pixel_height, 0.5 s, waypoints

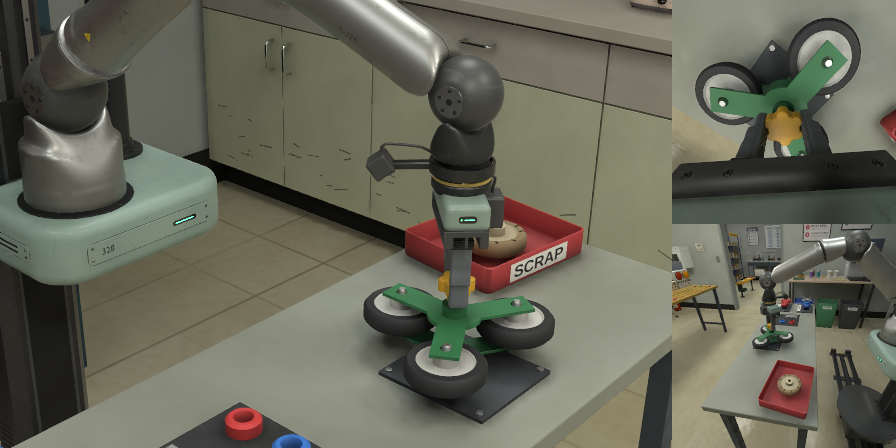R 135 556 1051, 0 100 0, -3 0 100, 36. Camera 662, 0 42 91, 100 0 0

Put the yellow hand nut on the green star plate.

R455288103500627500490
